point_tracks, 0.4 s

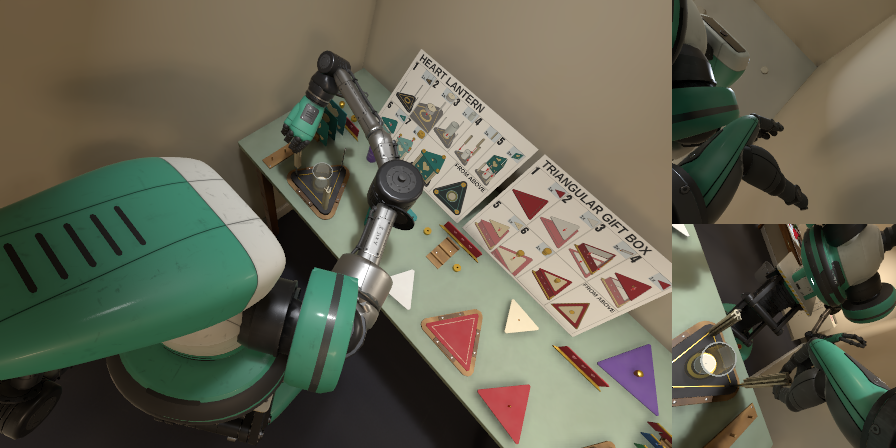R -103 -206 914, -41 29 87, -31 85 -43, 2, tips 16 33 124, 16 57 126, 6 44 67, -10 41 59, -21 41 54. L -486 -67 743, -46 -84 -29, -68 12 73, 96, tips 15 12 123, 21 -106 124, 4 -106 125, -13 -107 122, -28 -104 102. Base. Camera 945, 10 -38 -92
0: (311.9, 120.1, 0.810)
1: (297.4, 141.8, 0.919)
2: (294.3, 148.2, 0.909)
3: (0.016, 0.033, 0.124)
4: (0.016, 0.057, 0.126)
5: (0.006, 0.044, 0.067)
6: (-0.010, 0.041, 0.059)
7: (-0.021, 0.041, 0.054)
10: (143.0, 238.2, 0.777)
11: (103.4, 196.5, 0.785)
12: (114.2, 186.5, 0.701)
13: (0.015, 0.012, 0.123)
14: (0.021, -0.106, 0.124)
15: (0.004, -0.106, 0.125)
16: (-0.013, -0.107, 0.122)
17: (-0.028, -0.104, 0.102)
base: (0.000, 0.000, 0.000)

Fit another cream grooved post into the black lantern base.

0: (311.1, 132.9, 0.854)
1: (297.5, 152.2, 0.962)
2: (294.8, 157.7, 0.954)
3: (0.016, 0.040, 0.123)
4: (0.017, 0.050, 0.124)
5: (0.007, 0.044, 0.066)
6: (-0.010, 0.042, 0.059)
7: (-0.021, 0.041, 0.053)
10: (143.0, 238.3, 0.777)
11: (103.3, 196.6, 0.785)
12: (114.2, 186.6, 0.701)
